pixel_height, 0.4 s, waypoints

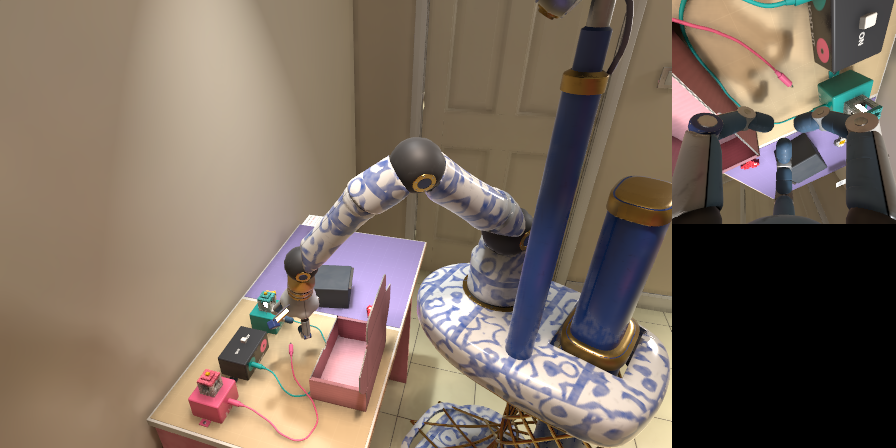R -127 779 822, -13 95 29, -36 -32 88, 24, tips 0 -20 132, 18 10 132, -17 10 132. Base. Camera 892, -2 51 86, 100 4 0

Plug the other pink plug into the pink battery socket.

R301317113499508499502t500499501i500500501m499501501 B500500500
